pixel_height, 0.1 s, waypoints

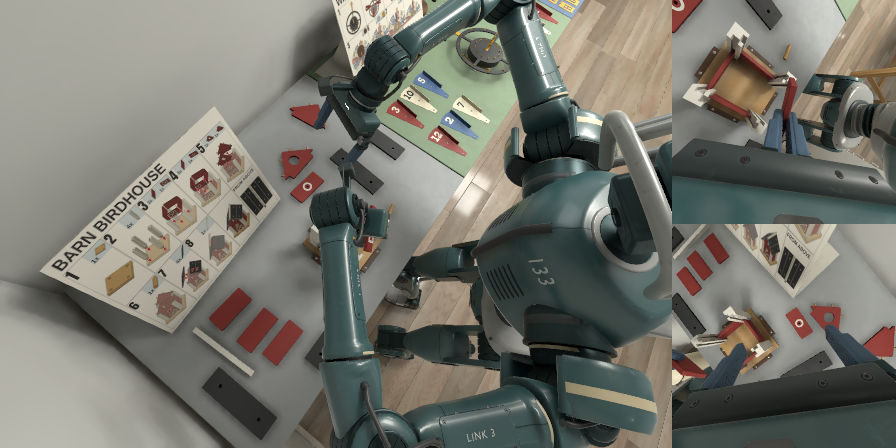R 50 586 424, -37 91 -20, -46 0 89, 110. L 131 616 242, 42 88 22, 90 -37 -24, 7. Base. Camera 819, 9 92 37, 99 -10 0

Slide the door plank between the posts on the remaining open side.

R330144232500499502500 L371226201497516521494 B500500500
